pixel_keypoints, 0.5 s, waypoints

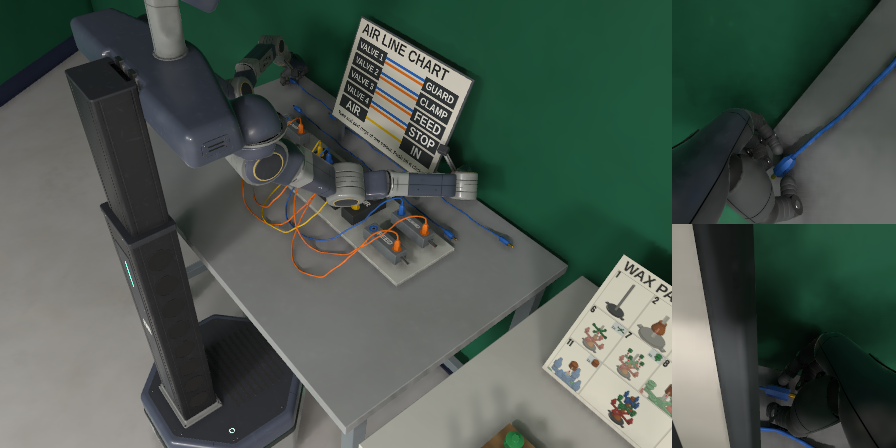R 308 -118 1722, -42 19 89, 77 -44 46, 12, tips 15 27 125, 15 65 125, 7 44 74, -10 40 66, -21 39 60. L -155 -500 2124, -23 48 84, -76 45 -47, 15, tips 17 -26 107, 17 -68 108, 7 -43 74, -10 -40 67, -21 -39 60. Base. Camera 1980, 1 -72 -70

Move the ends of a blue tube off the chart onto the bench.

R631420504602441504608436502t499503499i500499501m500500499r500500500l500500499 L461253502452290503458288501t500498499i501502500m500500499r500500500l500500500 B501500500
